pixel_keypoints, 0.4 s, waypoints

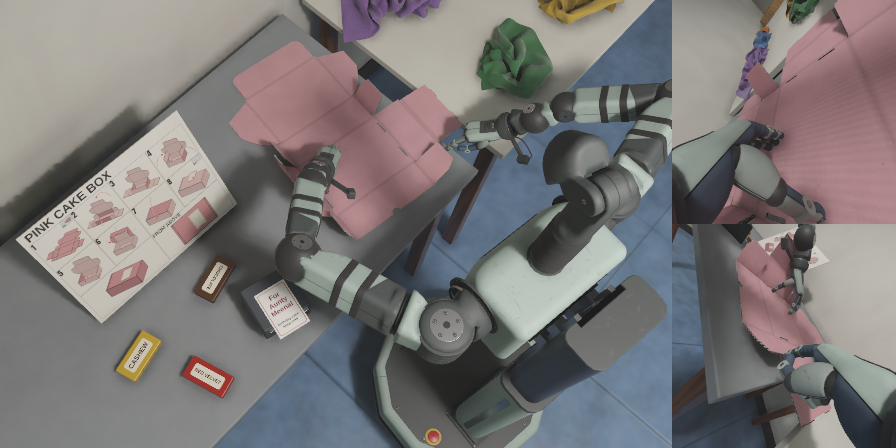R 329 -189 1760, -19 35 92, -97 -19 -13, 0, tips 28 66 79, 22 89 103, 4 34 54, -8 32 49. L -11 -130 1751, -1 34 94, -25 91 -33, 81, tips 13 13 102, 17 -89 104, 3 -90 105, -10 -90 102. Base. Camera 1585, 2 -38 -93

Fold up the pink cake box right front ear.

R645350488631387489623384489t500500501i507509496m500500500r500500500 L495399511489456510499407510t504493502i500501500m500515503r500500500 B500500500
